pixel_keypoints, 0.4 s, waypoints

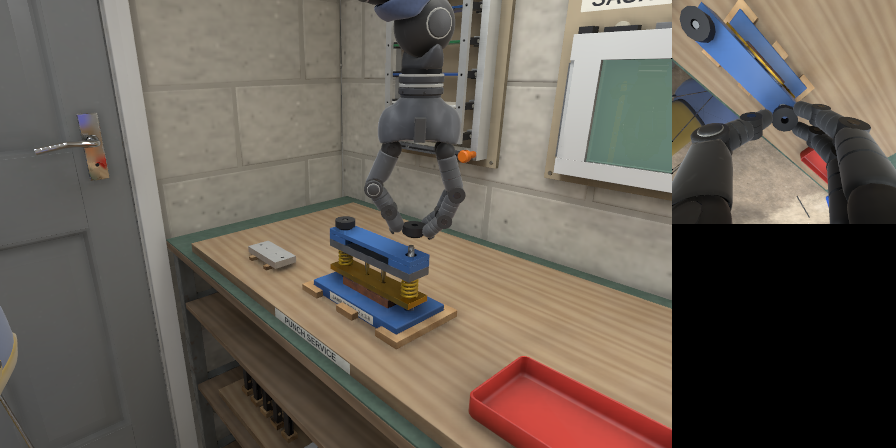R 115 -6 659, 1 94 33, 99 4 -13, 25, tips 0 -26 176, 15 22 178, -15 22 179. Camera 1170, -2 -94 -34

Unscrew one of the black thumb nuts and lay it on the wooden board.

R604372533589488535608493525t500511496i500490497m500491497
